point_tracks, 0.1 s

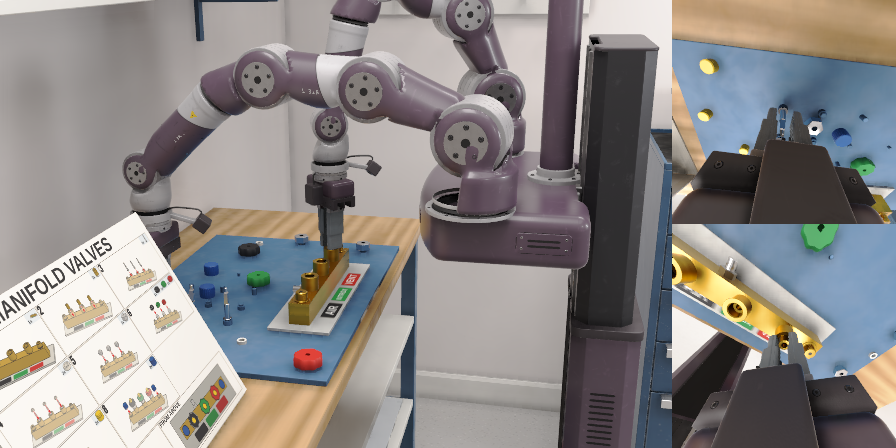R -9 31 1562, 2 96 29, -54 -24 81, 15. L -306 123 1427, 1 95 30, 31 -29 91, 21. Base. Camera 590, -2 -95 -30
0: (329.0, 177.6, 1.527)
1: (335.2, 241.9, 1.548)
2: (325.3, 237.2, 1.577)
10: (151.5, 228.3, 1.391)
11: (163.0, 290.5, 1.446)
12: (150.8, 299.2, 1.408)
base: (0.000, 0.000, 0.000)

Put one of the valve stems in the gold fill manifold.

0: (329.0, 177.6, 1.527)
1: (334.5, 241.6, 1.550)
2: (325.9, 237.5, 1.575)
10: (151.4, 227.8, 1.391)
11: (159.9, 292.2, 1.436)
12: (153.9, 296.5, 1.417)
